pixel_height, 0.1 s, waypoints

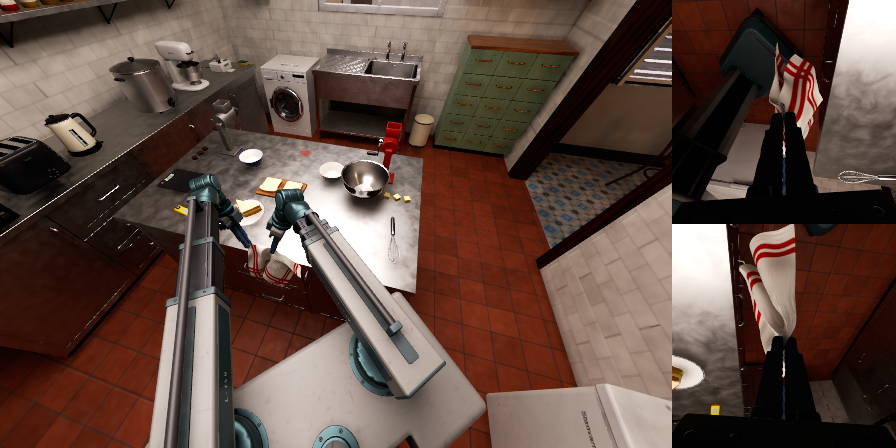R -222 675 427, -38 92 -11, -20 -20 -96, 2. L -318 674 448, 31 91 -26, 23 20 95, 2. Camera 891, 0 78 63, 100 0 0

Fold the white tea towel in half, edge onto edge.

R272248215501498500502 L246243217500500500498
